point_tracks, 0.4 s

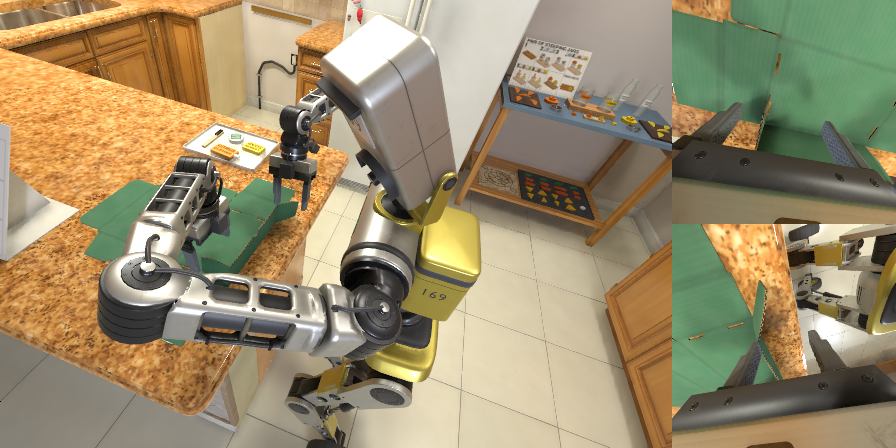R -118 -57 868, -12 89 44, 94 24 -23, 66. L -285 56 755, -13 71 69, 31 -63 71, 110. Base. Camera 677, 13 -71 -69
0: (292.7, 156.5, 0.815)
1: (275.0, 197.7, 0.877)
2: (305.0, 205.0, 0.858)
10: (202.0, 208.3, 0.673)
11: (225.4, 229.1, 0.802)
12: (192.5, 268.2, 0.709)
base: (0.000, 0.000, 0.000)

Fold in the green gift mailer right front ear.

0: (307.3, 174.8, 0.858)
1: (292.2, 213.5, 0.924)
2: (320.9, 219.4, 0.901)
10: (206.1, 229.2, 0.716)
11: (227.9, 246.1, 0.845)
12: (195.9, 284.4, 0.753)
